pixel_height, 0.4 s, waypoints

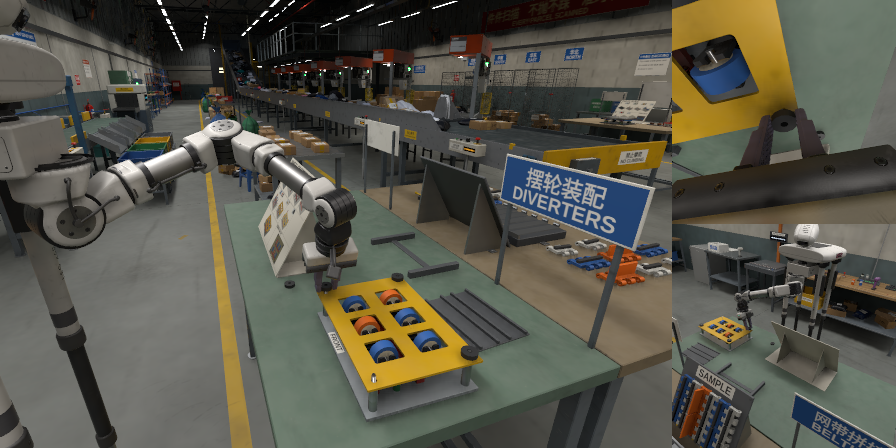R -26 439 746, -11 94 32, -95 -1 -30, 28. Base. Camera 534, 0 36 93, 100 1 0

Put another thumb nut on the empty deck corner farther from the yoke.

R325282099500500500472 B500500500
